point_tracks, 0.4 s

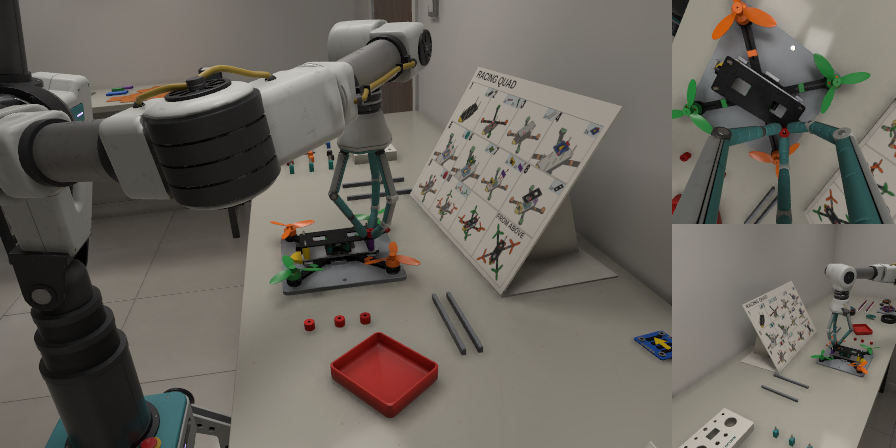R 58 10 842, 8 90 43, 98 -15 13, 9, tips 0 -11 199, 10 5 199, -10 6 199. Base. Camera 428, -8 -90 -42
0: (364.9, 161.0, 0.791)
1: (360.6, 230.0, 0.840)
2: (377.5, 227.3, 0.844)
3: (0.000, -0.011, 0.199)
4: (0.010, 0.005, 0.199)
5: (-0.010, 0.006, 0.199)
base: (0.000, 0.000, 0.000)

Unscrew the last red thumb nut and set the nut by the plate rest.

0: (364.9, 160.6, 0.790)
1: (364.0, 230.0, 0.838)
2: (373.8, 226.6, 0.846)
3: (0.000, -0.001, 0.196)
4: (-0.002, -0.003, 0.194)
5: (0.003, 0.001, 0.194)
